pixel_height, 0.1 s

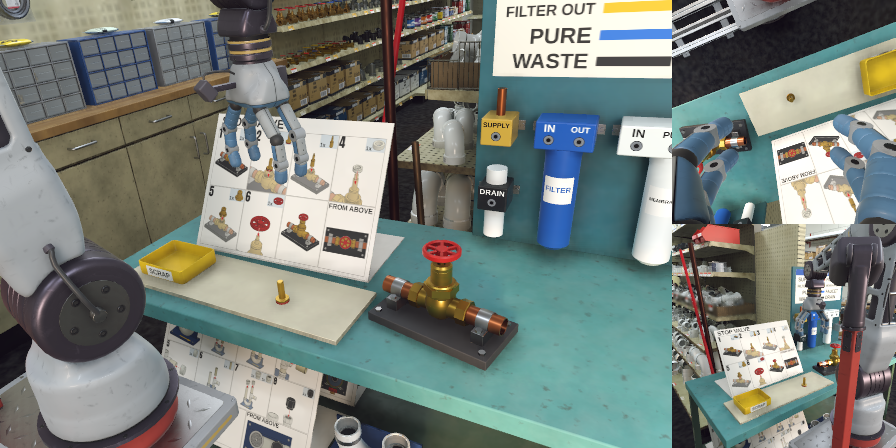R -124 240 734, 0 100 1, -68 -1 73, 99, tips 18 -58 147, 18 57 147, -18 57 147, -18 -57 147. Camera 514, -3 43 90, 100 7 0

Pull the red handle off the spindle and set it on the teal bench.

R289167266499519500487t500505500i500489500m500489500r500511500
